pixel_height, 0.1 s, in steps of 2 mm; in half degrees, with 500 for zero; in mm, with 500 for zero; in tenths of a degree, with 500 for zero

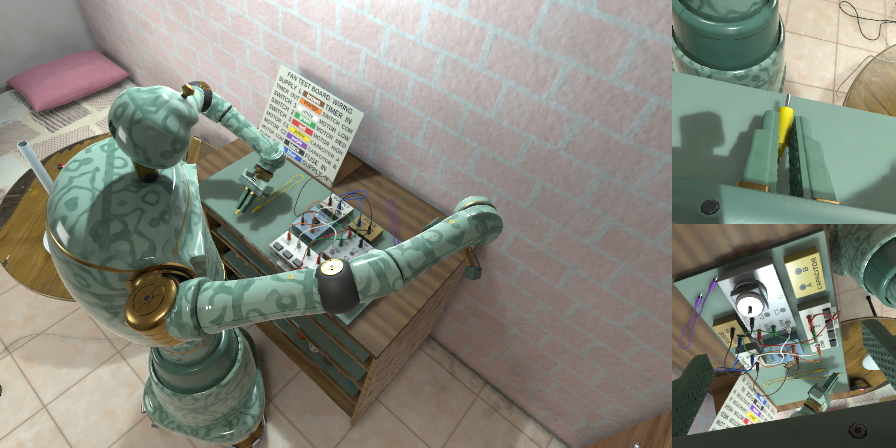R 248 771 558, -27 92 28, -73 -1 -68, 110. L -240 1086 945, -50 68 -53, -73 0 68, 10. Base. Camera 1948, 6 77 63, 100 -7 0

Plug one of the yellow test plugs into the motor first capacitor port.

R419253588 L246201452510502490490 B500500500
